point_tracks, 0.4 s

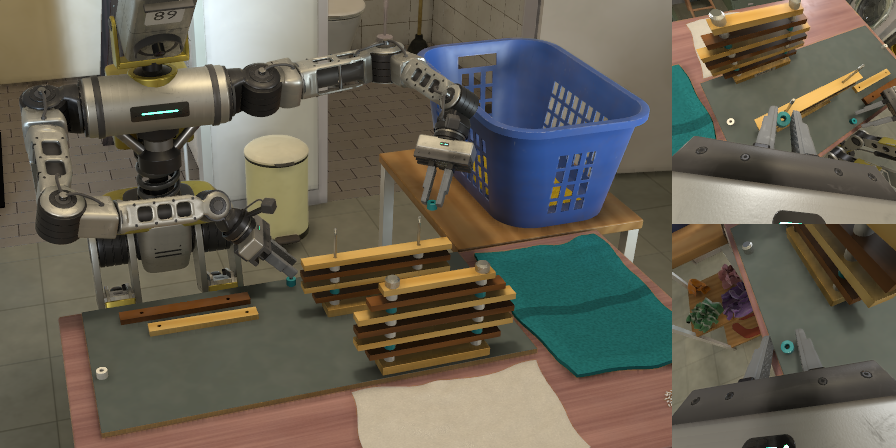R -94 85 2015, 71 58 40, 9 49 -87, 33. L 188 -49 1927, -28 93 -24, -92 -19 33, 19. Base. Camera 1112, 1 -87 -49
0: (244.5, 230.9, 1.968)
1: (288.2, 258.1, 2.038)
2: (289.5, 271.7, 1.992)
10: (447.3, 141.7, 1.956)
11: (422.4, 196.2, 1.933)
12: (441.4, 199.7, 1.920)
base: (0.000, 0.000, 0.000)

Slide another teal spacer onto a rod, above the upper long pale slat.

0: (244.6, 231.1, 1.967)
1: (288.2, 258.3, 2.038)
2: (289.6, 271.9, 1.992)
10: (441.5, 141.0, 1.944)
11: (416.1, 195.5, 1.922)
12: (432.1, 198.9, 1.910)
